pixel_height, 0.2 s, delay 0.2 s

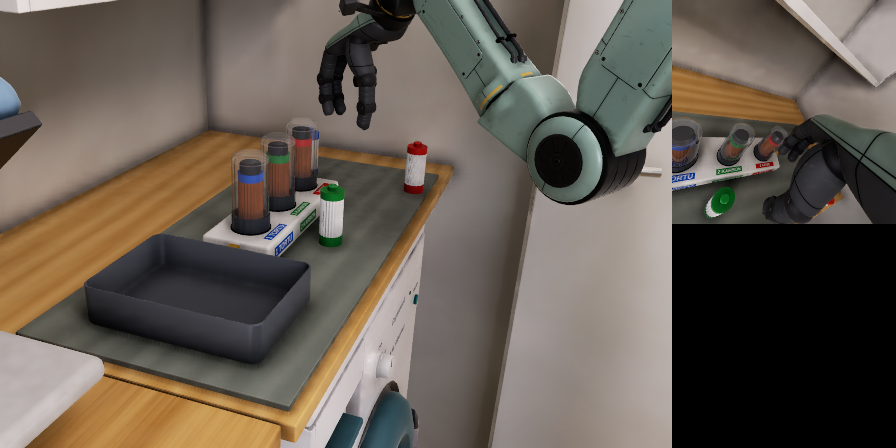R 31 263 1033, 0 100 0, -50 0 87, 68, tips 20 12 149, 30 100 150, 8 100 150, -13 48 80. Camera 474, 2 41 91, 100 -4 0

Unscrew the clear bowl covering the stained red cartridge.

R328105207500533500501t500500500i500500500m500500500r500500500
